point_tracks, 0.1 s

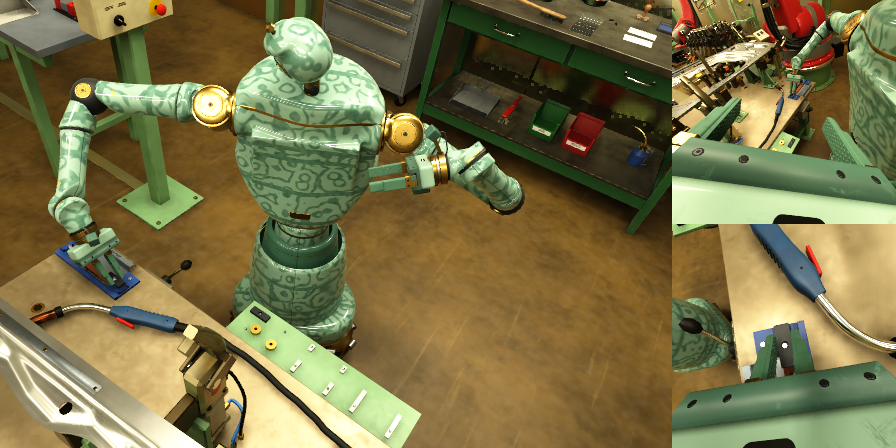R -580 140 1337, 37 85 38, -57 53 -62, 20. L 83 -97 1099, -98 15 11, 5 -35 94, 110. Base. Camera 1824, 11 -70 -70
0: (88.2, 238.1, 1.291)
1: (119.9, 271.9, 1.349)
2: (107.2, 280.9, 1.324)
10: (429.5, 169.0, 1.086)
11: (373.1, 170.6, 1.160)
12: (374.3, 186.6, 1.038)
base: (0.000, 0.000, 0.000)

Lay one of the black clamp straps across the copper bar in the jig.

0: (88.5, 239.4, 1.294)
1: (117.1, 275.3, 1.346)
2: (110.6, 279.9, 1.333)
10: (429.6, 169.1, 1.086)
11: (373.2, 170.7, 1.160)
12: (374.5, 186.7, 1.038)
